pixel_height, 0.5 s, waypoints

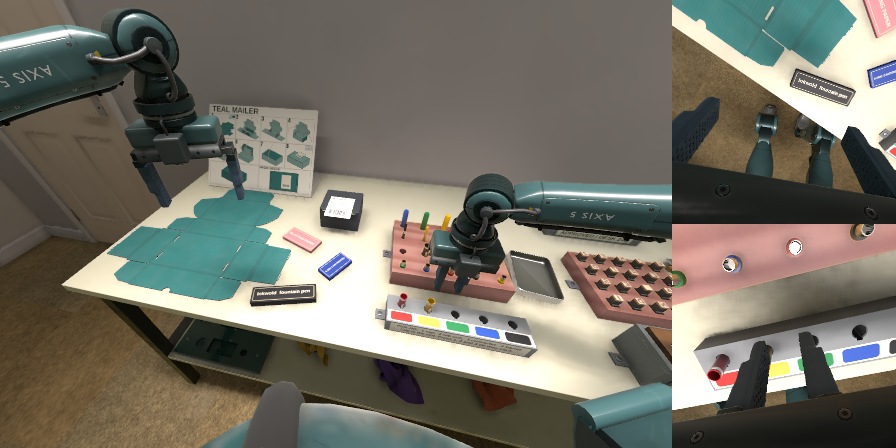R 228 418 312, 0 100 0, 98 0 -21, 28. L -226 231 357, 0 100 0, 98 0 19, 110. Base. Camera 512, 0 64 77, 100 0 0

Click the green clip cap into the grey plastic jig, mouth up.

R499250102500500500500 L202194281 B500500500
